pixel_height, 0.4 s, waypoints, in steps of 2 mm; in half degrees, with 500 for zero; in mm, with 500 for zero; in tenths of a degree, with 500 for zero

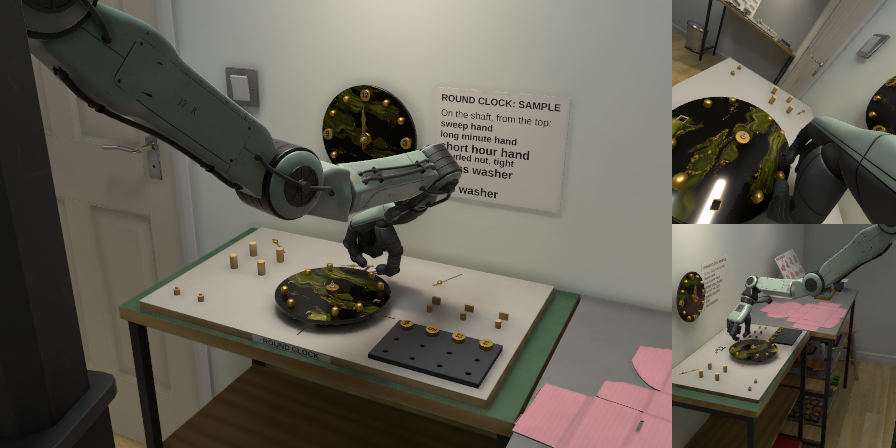R 57 606 1249, -2 100 2, -70 -3 72, 14, tips 22 33 129, 23 80 131, 8 53 90, -13 48 79. Base. Camera 1517, -1 38 93, 100 2 0

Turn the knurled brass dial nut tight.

R344274459499490498499t500500500i499499500m500500500r500500500 B500500500
